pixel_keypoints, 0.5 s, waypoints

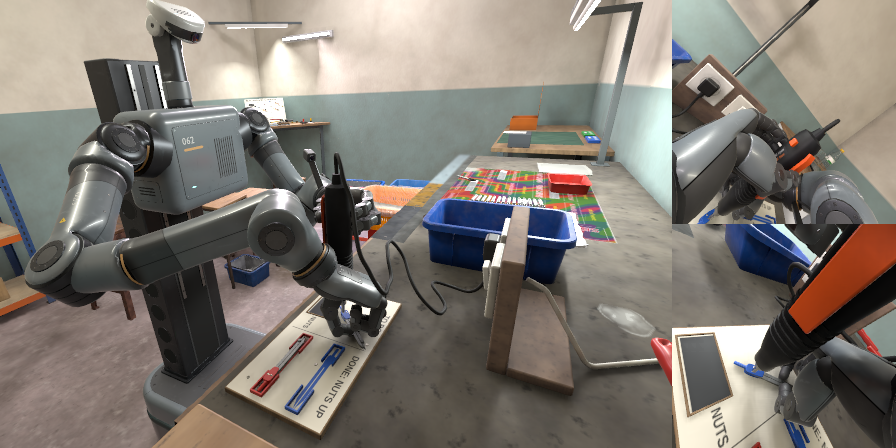R 34 172 534, 3 93 36, 99 -7 10, 0, tips 17 34 108, 24 53 109, 6 45 63, -13 39 58. L 4 -11 520, -30 36 -88, -95 -3 31, 37, tips 18 -20 124, 26 -74 125, 6 -74 124, -13 -37 60. Base. Camera 370, -5 -93 -37

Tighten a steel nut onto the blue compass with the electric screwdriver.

R520561501512663500528661501t501508496i499492495m500500500r500501500 L521453500488486495514487505t505464488i498518496m500517494r500500500 B500500500
